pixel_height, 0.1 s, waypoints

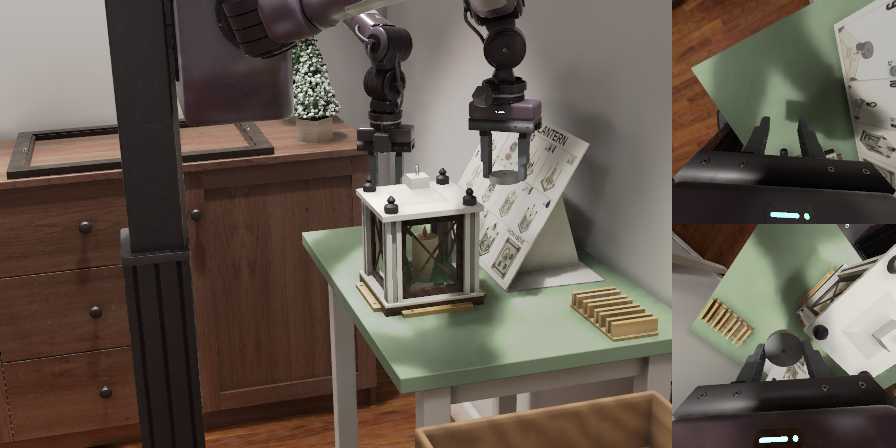R 266 437 1587, 1 100 0, -88 1 47, 49. L 83 549 1935, 0 100 0, 97 0 -26, 38. Base. Camera 682, -1 31 95, 100 4 0

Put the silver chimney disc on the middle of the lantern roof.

R453149274501500502490 L386183133 B501499500
